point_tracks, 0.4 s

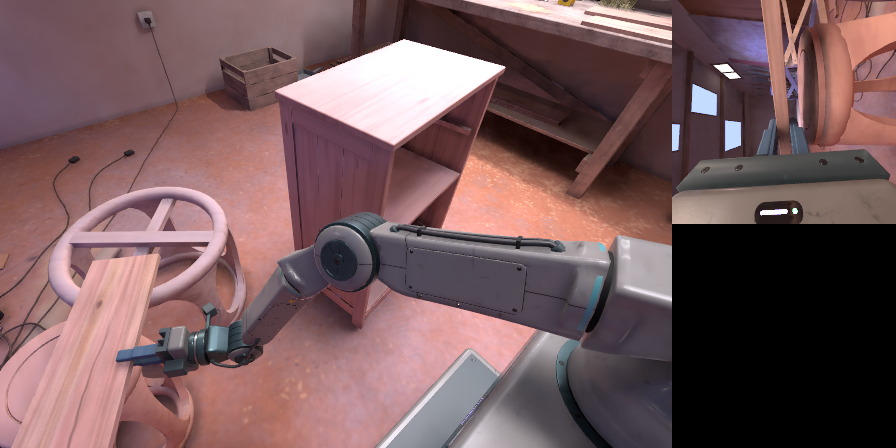R -404 260 623, -98 10 -14, -3 70 72, 16. Camera 1135, 2 -70 -72
0: (191.3, 347.6, 0.640)
1: (122.3, 353.7, 0.610)
2: (130.4, 361.0, 0.635)

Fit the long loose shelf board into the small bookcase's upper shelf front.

0: (207.3, 332.9, 0.619)
1: (138.5, 338.3, 0.595)
2: (142.6, 342.9, 0.609)
